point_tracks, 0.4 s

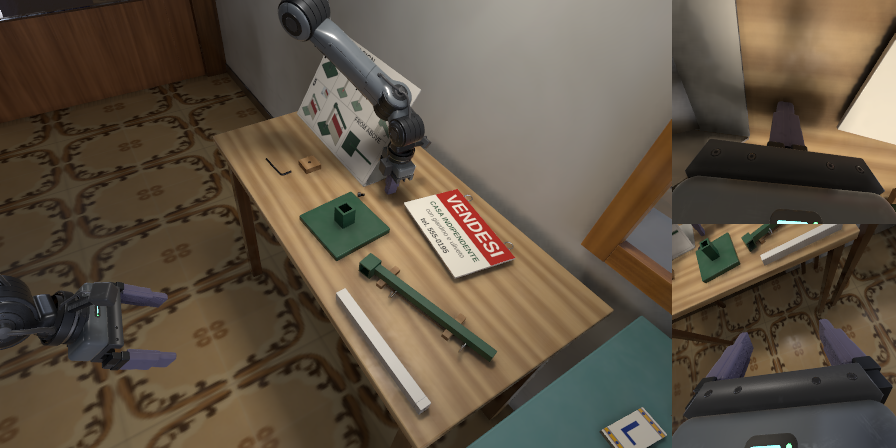R -275 163 640, 59 28 75, 36 75 -56, 94. L 154 -100 1153, -7 61 79, 40 74 -54, 0. Base. Camera 790, 3 -68 -74
0: (77.0, 319.1, 0.550)
1: (154.9, 296.5, 0.673)
2: (163.5, 361.5, 0.608)
10: (398.1, 156.0, 1.058)
11: (391.5, 190.0, 1.147)
12: (388.1, 185.1, 1.158)
base: (0.000, 0.000, 0.000)

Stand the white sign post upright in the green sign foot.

10: (397.5, 151.8, 1.044)
11: (393.0, 189.5, 1.127)
12: (386.1, 179.3, 1.149)
